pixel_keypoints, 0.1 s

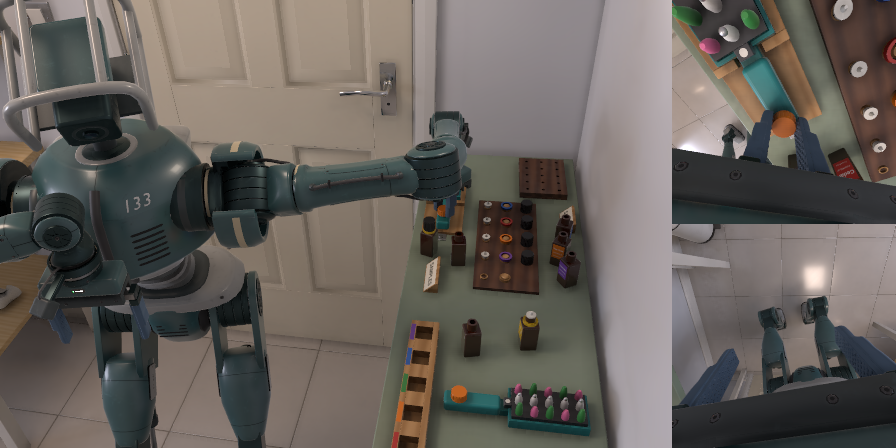R -347 161 995, 8 79 61, -100 6 4, 110. L 242 -36 1485, 7 79 61, 61 45 -65, 26. Base. Camera 952, -7 -79 -61

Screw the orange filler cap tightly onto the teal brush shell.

R245570500 L608408501611482501602468500 B500500500
